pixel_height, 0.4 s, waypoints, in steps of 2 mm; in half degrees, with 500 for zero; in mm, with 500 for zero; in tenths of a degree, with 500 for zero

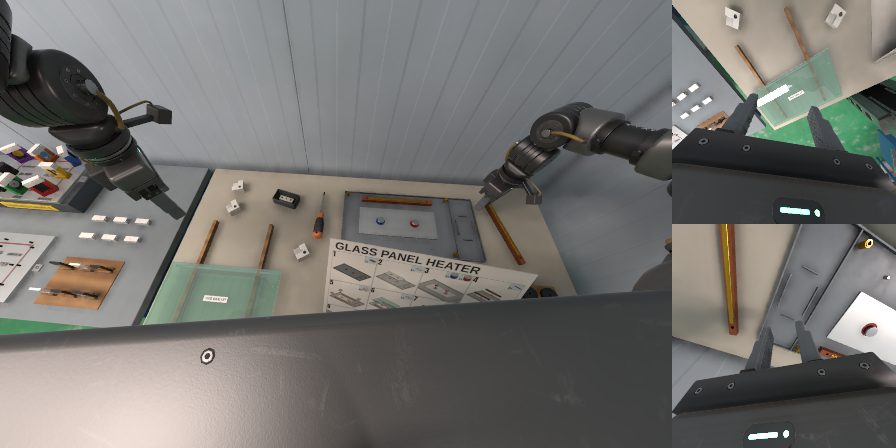R 473 593 411, 0 100 0, -85 0 -53, 32. L -324 353 255, 0 100 0, 67 0 -74, 70. Base. Camera 1550, 0 87 49, 100 0 0

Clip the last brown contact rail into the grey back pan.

R518214474500546500500 B500500500
